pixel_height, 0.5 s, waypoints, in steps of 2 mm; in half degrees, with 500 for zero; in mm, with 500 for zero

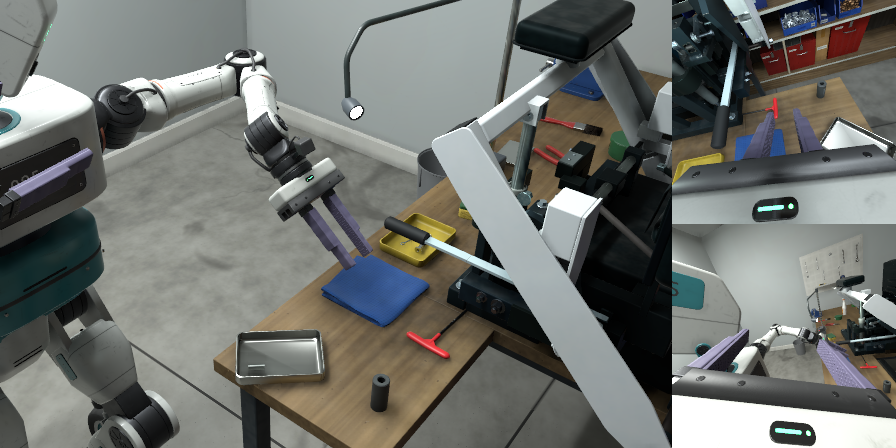R -339 400 761, 41 7 91, 81 42 -40, 128. L 62 746 986, 62 64 -46, -65 8 -76, 35. Camera 1632, 2 57 82, 100 -4 0

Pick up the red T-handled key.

R035125616500500500500 L392320381496499510500
